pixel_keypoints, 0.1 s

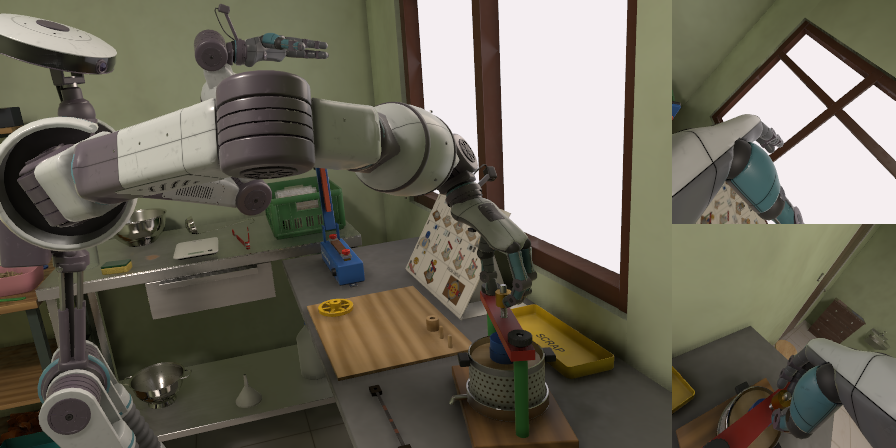R 297 118 950, 10 96 28, 44 21 -88, 32, tips 21 31 153, 33 84 155, 9 85 154. L -65 -449 1360, 93 16 -33, -36 25 -90, 119, tips 21 14 152, 30 -130 154, 6 -130 154. Base. Camera 631, -11 -96 -26

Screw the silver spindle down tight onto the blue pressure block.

R663501499648593494680601506t500499500i500500500m500500500 L432233500462234500484238500t500500500i500500500m500500500 B500500500
